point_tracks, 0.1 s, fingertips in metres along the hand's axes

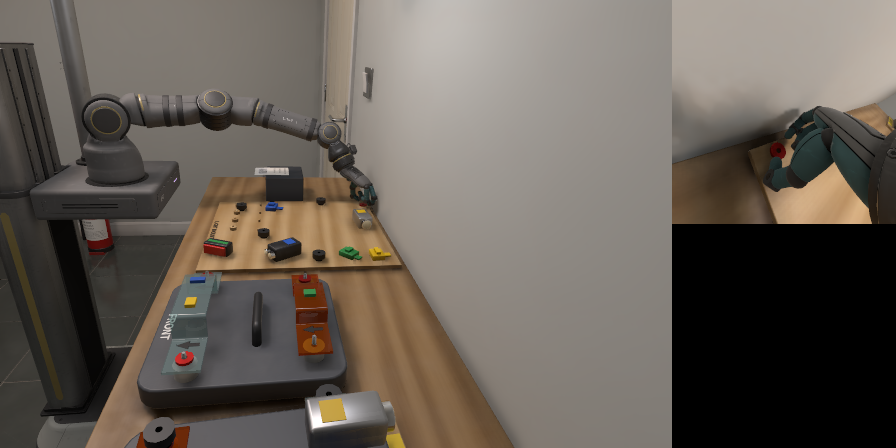R 79 -58 1155, 10 85 51, 66 33 -68, 20, tips 14 17 91, 14 62 91, 6 37 62. Base. Camera 424, 5 -91 -40
0: (359.4, 164.2, 1.094)
1: (357.6, 200.9, 1.169)
2: (367.3, 204.9, 1.142)
3 thumb: (0.014, 0.017, 0.091)
4 index: (0.014, 0.062, 0.091)
5 middle: (0.006, 0.037, 0.062)
base: (0.000, 0.000, 0.000)

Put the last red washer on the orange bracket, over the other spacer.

0: (359.0, 167.5, 1.097)
1: (357.3, 203.8, 1.172)
2: (367.0, 207.9, 1.145)
3 thumb: (0.013, 0.016, 0.091)
4 index: (0.014, 0.061, 0.091)
5 middle: (0.006, 0.036, 0.061)
